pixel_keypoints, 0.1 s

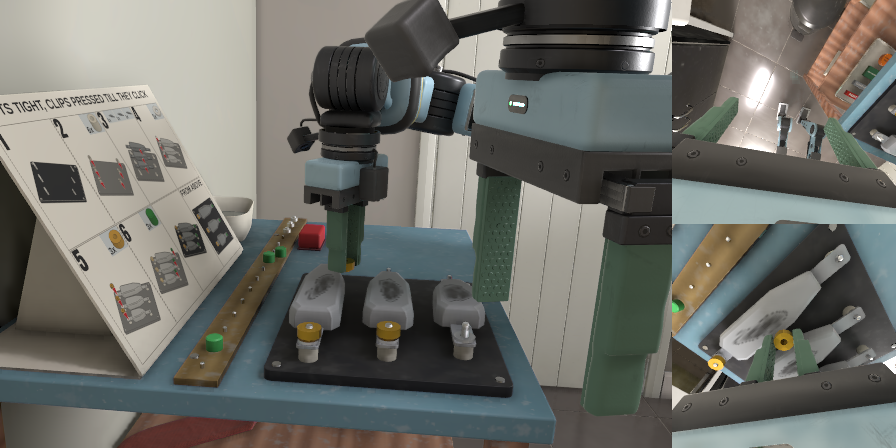R 10 40 716, -3 97 25, 53 -20 82, 23. L 102 49 299, -3 97 25, -16 -26 95, 110. Base. Camera 303, 3 -97 -25

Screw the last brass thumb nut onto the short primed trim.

R535404468530562481531553459 L732277500
